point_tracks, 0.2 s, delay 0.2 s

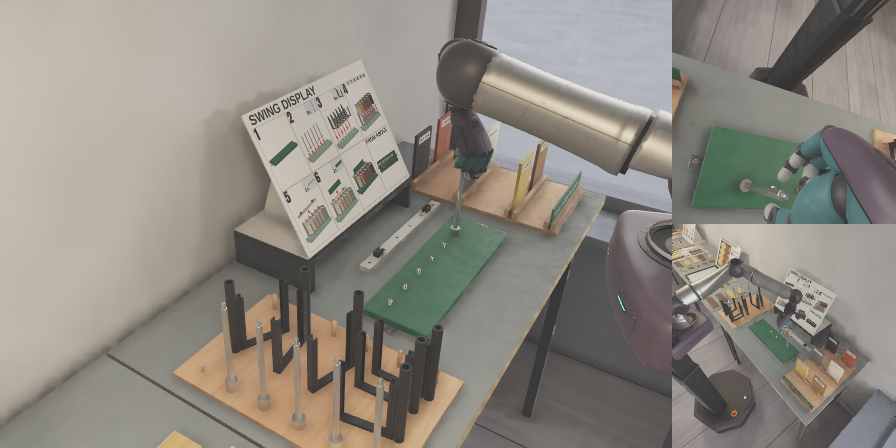R 275 -115 1326, -18 67 73, 51 69 -51, 14, tips 15 27 124, 15 66 125, 7 44 71, -10 40 62, -21 39 58. Base. Camera 773, 1 -85 -53
0: (483.4, 125.3, 1.239)
1: (459.0, 164.0, 1.335)
2: (468.6, 174.2, 1.318)
3: (0.015, 0.027, 0.124)
4: (0.015, 0.066, 0.125)
5: (0.007, 0.044, 0.071)
6: (-0.010, 0.040, 0.062)
7: (-0.021, 0.039, 0.058)
base: (0.000, 0.000, 0.000)

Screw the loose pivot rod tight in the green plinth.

0: (489.4, 120.3, 1.264)
1: (456.8, 166.2, 1.328)
2: (471.4, 171.8, 1.329)
3: (0.015, 0.026, 0.125)
5: (0.006, 0.044, 0.074)
6: (-0.010, 0.040, 0.065)
7: (-0.021, 0.039, 0.059)
